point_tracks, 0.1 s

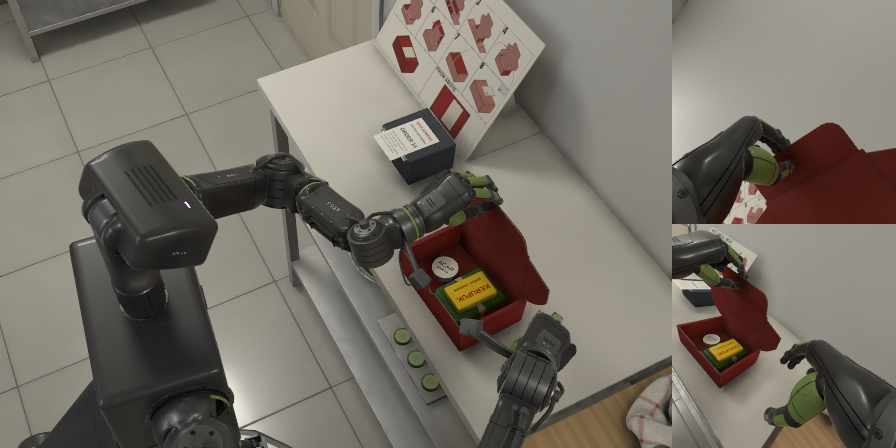R 292 194 1351, -7 35 93, 65 -70 31, 70, tips 15 5 124, 24 89 126, 6 89 125, -10 41 66, -21 39 60. L 258 -37 1463, 77 -2 64, -43 72 54, 3, tips 15 -39 124, 25 -58 126, 6 -56 125, -10 -40 64, -22 -39 58. Base. Camera 2244, -2 -60 -80
0: (545.1, 329.2, 1.239)
1: (505.2, 368.9, 1.337)
2: (538.4, 326.2, 1.366)
3: (0.015, 0.005, 0.124)
4: (0.024, 0.089, 0.126)
5: (0.006, 0.089, 0.125)
6: (-0.010, 0.041, 0.066)
7: (-0.021, 0.039, 0.060)
10: (438.6, 201.2, 1.387)
11: (484.3, 206.3, 1.469)
12: (491.6, 196.1, 1.457)
13: (0.015, -0.039, 0.124)
14: (0.025, -0.058, 0.126)
15: (0.006, -0.056, 0.125)
16: (-0.010, -0.040, 0.064)
17: (-0.022, -0.039, 0.058)
base: (0.000, 0.000, 0.000)

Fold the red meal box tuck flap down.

0: (545.1, 329.1, 1.240)
1: (505.3, 368.7, 1.338)
2: (538.4, 326.3, 1.366)
4: (0.024, 0.090, 0.126)
5: (0.006, 0.090, 0.125)
6: (-0.010, 0.041, 0.067)
10: (429.4, 215.5, 1.404)
11: (481.4, 210.6, 1.475)
12: (486.4, 202.0, 1.462)
13: (0.017, -0.060, 0.116)
14: (0.022, -0.044, 0.120)
15: (0.005, -0.048, 0.120)
16: (-0.010, -0.040, 0.061)
17: (-0.021, -0.039, 0.056)
